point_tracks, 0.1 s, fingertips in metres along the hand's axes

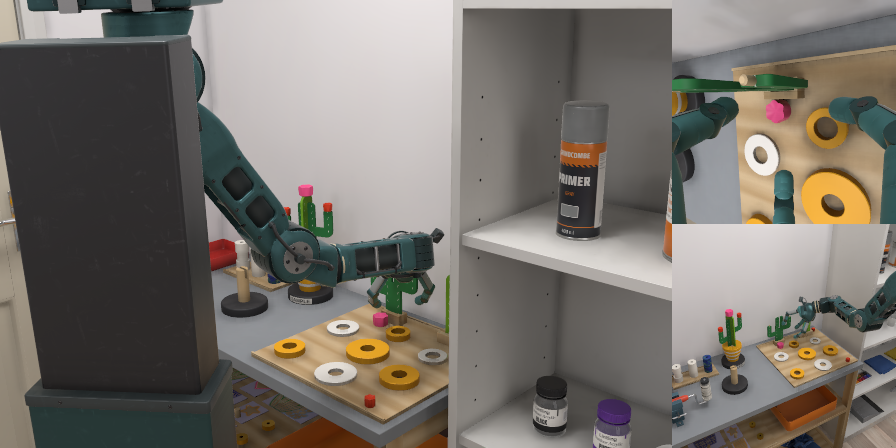R 125 137 1606, -4 62 79, 11 78 -61, 83, tips 0 -50 153, 43 25 153, -43 25 153. Base. Camera 724, -3 -95 -30
0: (401.3, 255.5, 1.512)
1: (391.5, 268.8, 1.637)
2: (399.4, 310.4, 1.575)
3 thumb: (0.000, -0.050, 0.153)
4 index: (0.043, 0.025, 0.153)
5 middle: (-0.043, 0.025, 0.153)
base: (0.000, 0.000, 0.000)

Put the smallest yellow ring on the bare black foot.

0: (401.4, 265.7, 1.518)
1: (391.7, 278.0, 1.644)
2: (399.6, 319.9, 1.581)
